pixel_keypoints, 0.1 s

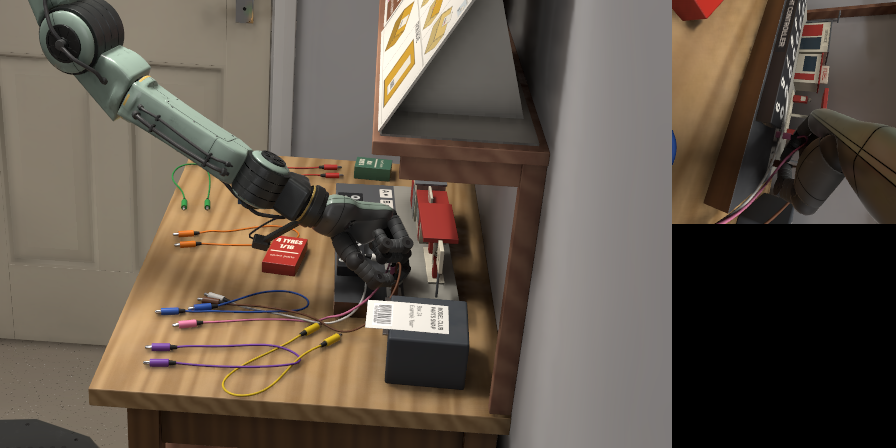R 95 90 1694, 57 79 -22, 67 -30 68, 0, tips 21 43 129, 24 66 132, 8 54 76, -13 52 68. Camera 866, 5 -90 -44

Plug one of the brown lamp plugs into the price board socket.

R514501502554598502564590503t505521488i505479484m500500501r500500500
